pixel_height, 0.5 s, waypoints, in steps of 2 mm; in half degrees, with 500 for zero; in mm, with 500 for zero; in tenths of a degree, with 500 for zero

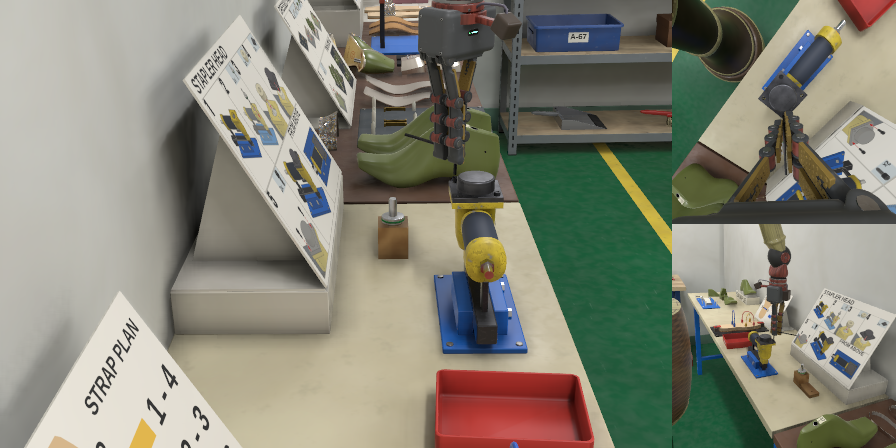R 140 358 1101, -1 100 0, -76 -1 -65, 3. Base. Camera 1355, -1 39 92, 100 3 0

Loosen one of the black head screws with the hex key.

R456145499498641500497 B500500500
